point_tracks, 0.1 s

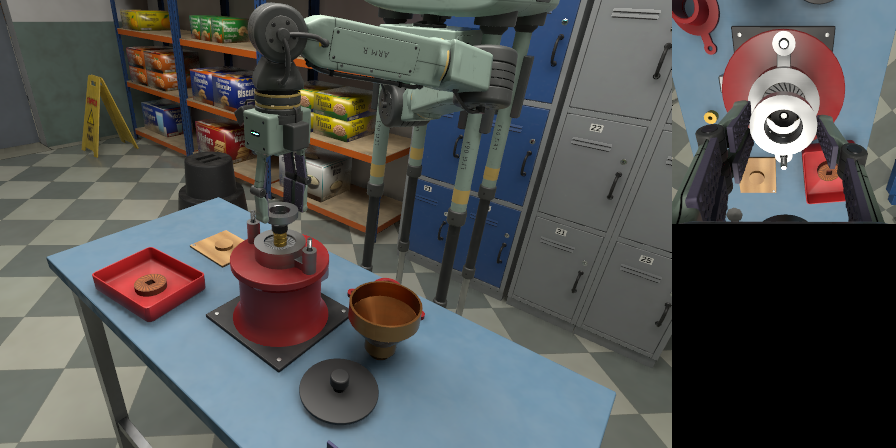R -89 -30 661, -5 88 47, -65 33 -69, 56. Camera 512, 5 -88 -47
0: (277.2, 127.7, 0.605)
1: (295.6, 196.7, 0.687)
2: (259.5, 211.1, 0.635)

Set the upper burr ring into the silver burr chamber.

0: (277.2, 129.1, 0.606)
1: (293.5, 198.7, 0.685)
2: (262.0, 211.4, 0.639)
